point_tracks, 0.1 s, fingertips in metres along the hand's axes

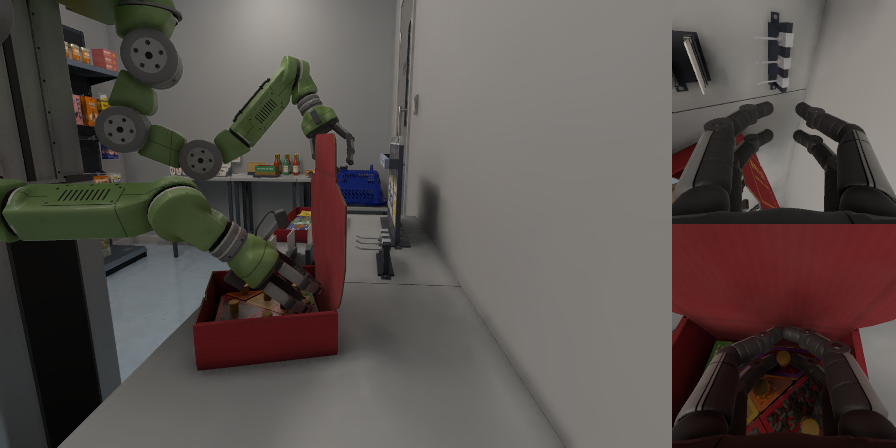R -46 121 618, 72 57 39, 32 22 -92, 0, tips 18 -7 146, 18 6 145, -18 13 147, -18 -14 147. L 14 -150 897, 48 88 -2, 87 -48 -13, 24, tips 18 20 147, 18 -20 147, -18 -20 147, -18 20 147. Base. Camera 1083, 1 -97 -23
0: (250.8, 256.5, 0.572)
1: (306.7, 291.7, 0.627)
2: (309.7, 296.4, 0.609)
3 thumb: (0.018, -0.007, 0.146)
4 index: (0.018, 0.006, 0.145)
5 middle: (-0.018, 0.013, 0.147)
6 ring: (-0.018, -0.014, 0.147)
10: (317.5, 120.0, 0.899)
11: (348.4, 157.8, 0.894)
12: (333.0, 166.7, 0.899)
13 thumb: (0.018, 0.020, 0.147)
14 index: (0.018, -0.020, 0.147)
15 middle: (-0.018, -0.020, 0.147)
16 ring: (-0.018, 0.020, 0.147)
base: (0.000, 0.000, 0.000)

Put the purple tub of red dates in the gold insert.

0: (250.8, 256.1, 0.571)
1: (306.5, 291.2, 0.628)
2: (309.8, 296.4, 0.608)
3 thumb: (0.018, -0.012, 0.147)
4 index: (0.018, 0.011, 0.146)
5 middle: (-0.018, 0.012, 0.146)
6 ring: (-0.018, -0.013, 0.146)
10: (317.4, 119.9, 0.899)
11: (348.3, 157.8, 0.894)
12: (333.0, 166.6, 0.899)
15 middle: (-0.018, -0.021, 0.147)
